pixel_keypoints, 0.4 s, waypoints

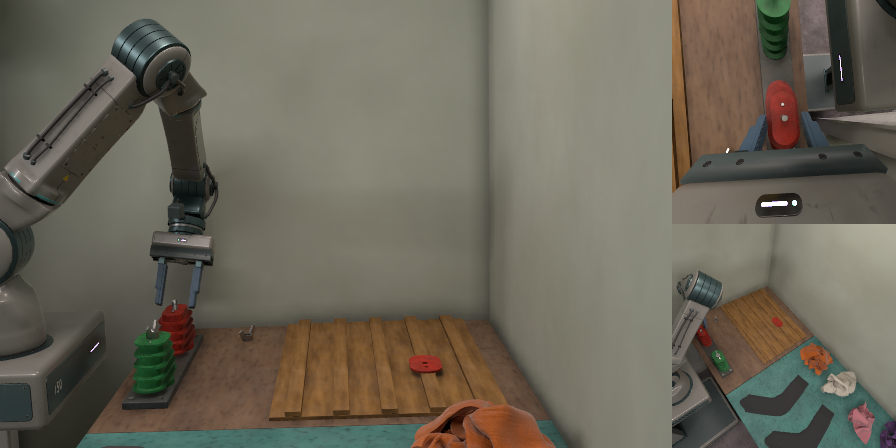R -291 138 1588, -9 96 -27, -100 -9 0, 49. Base. Camera 478, -3 -99 -16

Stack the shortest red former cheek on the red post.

R369485485383584486339578486 B500500500
